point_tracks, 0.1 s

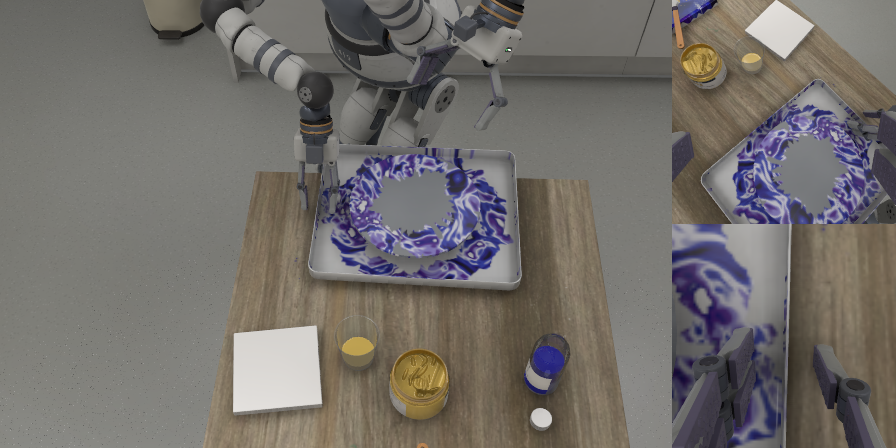R -35 -47 1487, 2 89 46, -100 -3 9, 44. L 171 -183 1134, -42 78 46, -67 -61 42, 120. Camera 1194, -6 -60 -80
0: (316.0, 144.2, 1.432)
1: (333.3, 200.1, 1.484)
2: (302.0, 199.3, 1.490)
10: (485.4, 34.5, 1.078)
11: (413.3, 80.8, 1.163)
12: (480.1, 129.6, 1.104)

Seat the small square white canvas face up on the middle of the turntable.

0: (313.0, 136.8, 1.416)
1: (330.9, 193.7, 1.467)
2: (299.3, 192.9, 1.474)
10: (485.3, 34.5, 1.078)
11: (413.2, 80.8, 1.163)
12: (480.0, 129.6, 1.104)
